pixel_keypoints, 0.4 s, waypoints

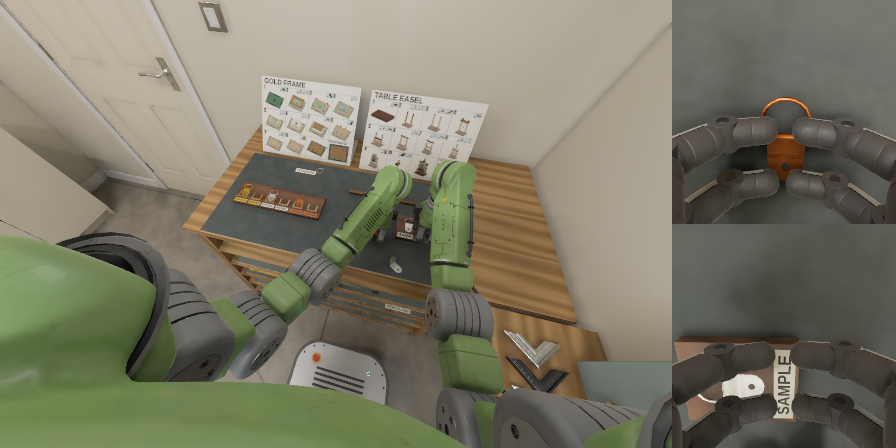R 278 31 741, 0 56 83, -21 81 -54, 8, tips 18 -12 131, 18 12 130, -18 12 130, -18 -12 131. L 134 30 793, -5 54 84, 20 -82 54, 8, tips 18 12 131, 18 -12 131, -18 -10 130, -18 10 130. Base. Camera 1508, 0 -56 -83

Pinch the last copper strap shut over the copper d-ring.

R595480502582507501582518501t500500500i500499500m500500500r500500501 L543487518535510515534520515t500500500i500500500m500498502r500502502 B500500500
